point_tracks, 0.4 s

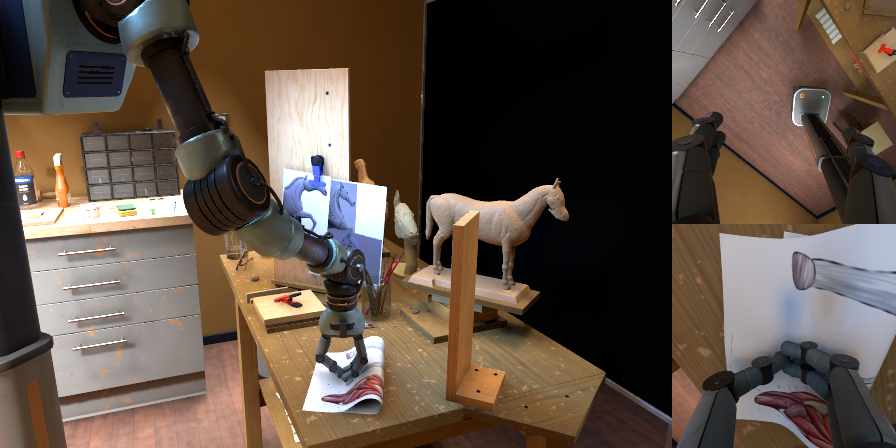R 13 303 1056, 1 97 25, 100 -2 3, 0, tips 0 -5 138, 12 5 141, -12 5 141. L -686 -341 1247, 1 97 25, 90 10 -42, 126, tips 0 75 145, 12 -74 147, -12 -74 147. Camera 1353, -1 -97 -25
0: (341.1, 317.9, 1.026)
1: (336.7, 372.7, 1.055)
2: (346.6, 372.4, 1.056)
3: (0.000, -0.005, 0.138)
4: (0.012, 0.005, 0.141)
5: (-0.012, 0.005, 0.141)
10: (40.6, 27.4, 1.217)
11: (69.4, 80.1, 1.217)
12: (28.2, 81.2, 1.278)
13: (0.000, 0.075, 0.145)
14: (0.012, -0.074, 0.147)
15: (-0.012, -0.074, 0.147)

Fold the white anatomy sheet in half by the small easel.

0: (340.8, 317.3, 1.025)
1: (327.3, 372.3, 1.055)
2: (355.4, 371.5, 1.056)
3: (0.000, -0.026, 0.147)
4: (0.012, 0.026, 0.148)
5: (-0.012, 0.032, 0.149)
10: (40.2, 27.5, 1.217)
11: (69.1, 80.2, 1.216)
12: (27.9, 81.2, 1.277)
